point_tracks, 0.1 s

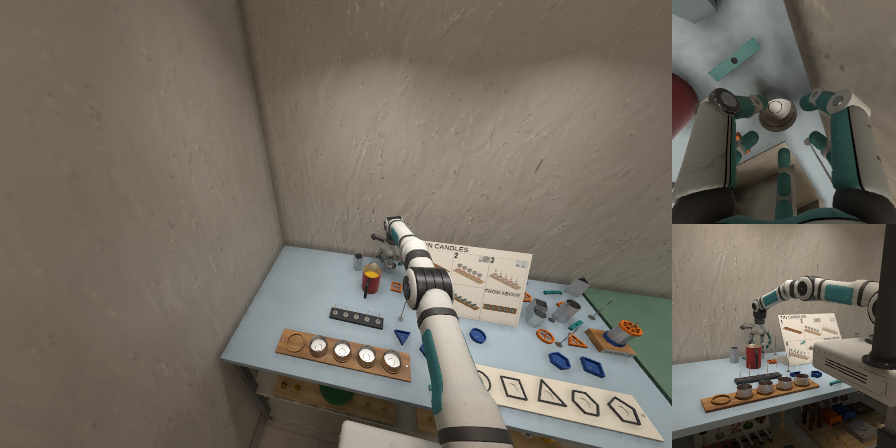R 272 174 1102, 13 68 73, 99 -10 -8, 70, tips 0 -43 147, 41 -13 146, 25 35 147, -25 34 147, -41 -13 147. Base. Camera 1709, 0 -81 -59
0: (391.6, 243.6, 1.015)
1: (381.1, 259.3, 1.105)
2: (399.5, 257.6, 1.098)
3: (0.000, -0.043, 0.147)
4: (0.041, -0.013, 0.146)
5: (0.025, 0.035, 0.147)
6: (-0.025, 0.034, 0.147)
7: (-0.041, -0.013, 0.147)
base: (0.000, 0.000, 0.000)

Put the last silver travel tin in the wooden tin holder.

0: (391.5, 243.6, 1.014)
1: (381.0, 259.3, 1.105)
2: (399.4, 257.6, 1.098)
4: (0.041, -0.014, 0.146)
6: (-0.025, 0.035, 0.146)
7: (-0.040, -0.013, 0.147)
